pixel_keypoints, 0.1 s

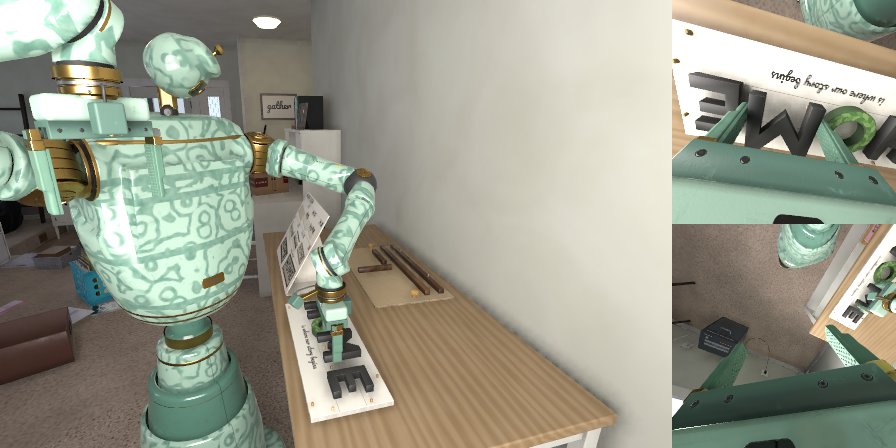R -293 -37 442, 0 96 28, 59 -23 77, 110. L -10 279 797, 1 96 29, -25 -28 93, 91. Base. Camera 548, -1 -96 -29

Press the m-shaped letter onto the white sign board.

R257310500 L494608501490658493500696509 B500500500
